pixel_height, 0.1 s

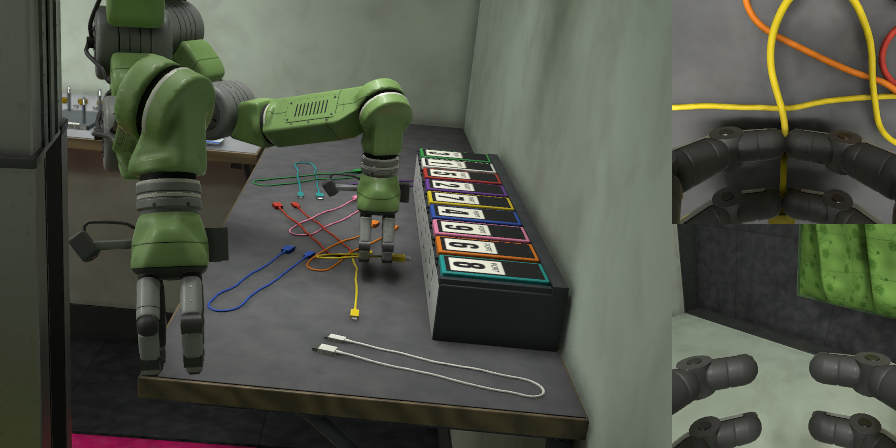R -116 393 715, 12 91 -39, -10 40 91, 26, tips 18 -21 130, 18 21 130, -18 21 130, -18 -21 131. L 105 502 1350, 5 100 1, 5 -1 100, 0, tips 18 7 131, 18 -7 131, -18 -8 130, -18 7 130. Base. Camera 523, 3 31 95, 100 -8 0

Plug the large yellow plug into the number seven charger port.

R174375129500500500499t500500500i500500500m500500500r500500500 L378260020t500496497i500507496m500506497r500494497
